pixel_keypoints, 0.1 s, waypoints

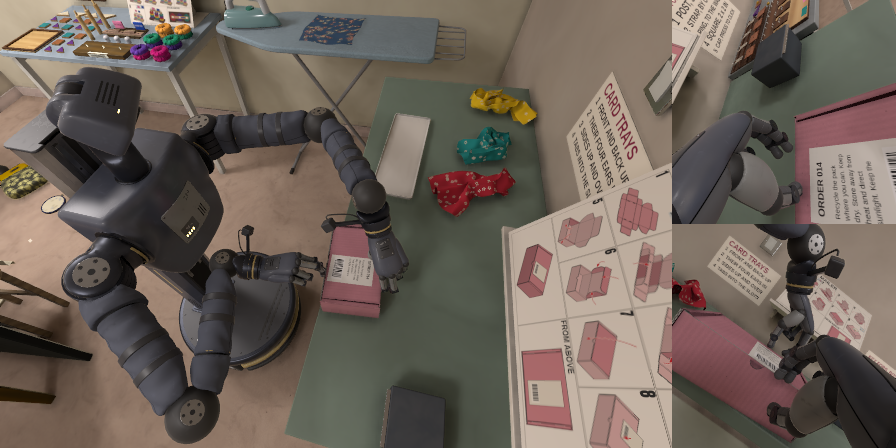R -55 127 806, 73 42 55, 69 -37 -63, 30, tips 15 25 124, 23 68 125, 7 72 126, -10 40 66, -21 39 60. L 116 130 768, 15 52 84, -29 -79 54, 36, tips 15 -21 124, 24 -72 125, 6 -73 125, -10 -40 66, -21 -39 60. Base. Camera 1605, -6 -56 -83

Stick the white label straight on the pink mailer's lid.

R439560516471586516481578524t501499501i500500501m500495498r500500500l500500500 L545546508542562509551594504t499501500i500500500m500500500r500500499l500500499 B500500500
